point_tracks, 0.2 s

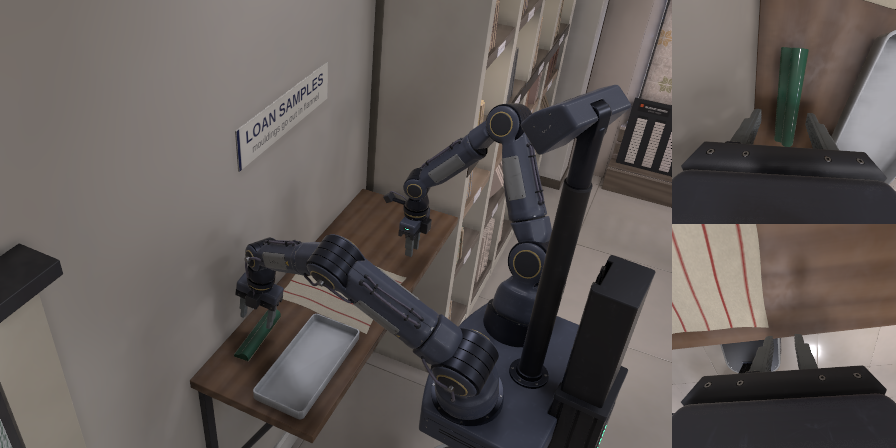R 219 71 2065, -2 80 59, 50 -51 70, 30. L -205 242 1848, -14 76 63, 91 35 -22, 64. Base. Camera 1373, 2 -80 -60
0: (414.3, 213.8, 1.994)
1: (407.3, 252.1, 2.047)
2: (414.6, 242.9, 2.082)
10: (259.4, 283.7, 1.772)
11: (270.3, 322.9, 1.839)
12: (241.5, 310.3, 1.857)
base: (0.000, 0.000, 0.000)

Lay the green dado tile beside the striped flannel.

0: (414.2, 213.8, 1.994)
1: (407.2, 252.1, 2.047)
2: (414.5, 242.9, 2.082)
10: (257.8, 291.1, 1.791)
11: (270.8, 329.9, 1.855)
12: (242.3, 318.3, 1.877)
base: (0.000, 0.000, -0.001)
